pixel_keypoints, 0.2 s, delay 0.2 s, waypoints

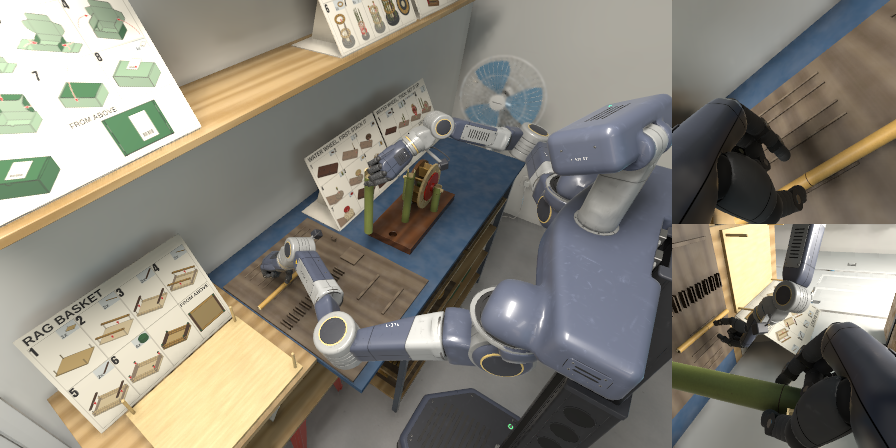R 99 -128 1106, -67 28 69, -43 62 -66, 13, tips 16 25 124, 16 63 126, 6 44 67, -10 42 59, -22 41 54. L -170 166 1206, 3 74 68, 79 40 -46, 15, tips 15 -26 124, 15 -68 125, 6 -43 75, -10 -40 67, -21 -39 60. Base. Camera 990, -2 -74 -67

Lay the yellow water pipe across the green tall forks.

R566408499534430496532435504t500505499i500494499m500500500r500500499l501500499 L441545512449586513443580509t499500499i500500500m500500499r500500500l500500499 B500500500
